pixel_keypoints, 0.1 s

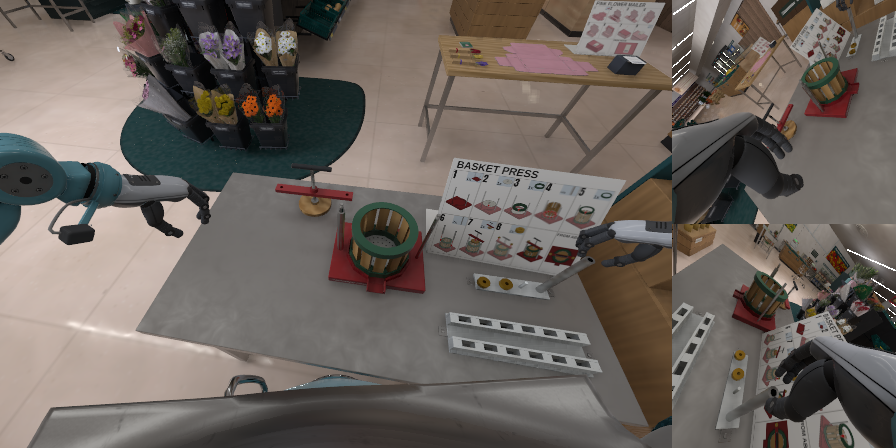R 590 73 556, -4 59 81, -77 -53 35, 32, tips 15 23 124, 24 70 126, 6 71 125. L -286 0 480, 0 60 80, -67 59 -44, 34, tips 15 -22 124, 24 -72 125, 6 -72 125. Base. Head -3 53. Camera 695, 0 -60 -80

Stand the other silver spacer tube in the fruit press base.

R814501500773558498743536503t500499500i500500500m500500500 L317430500341510502365487497t500501500i500500500m500501500 B500500500
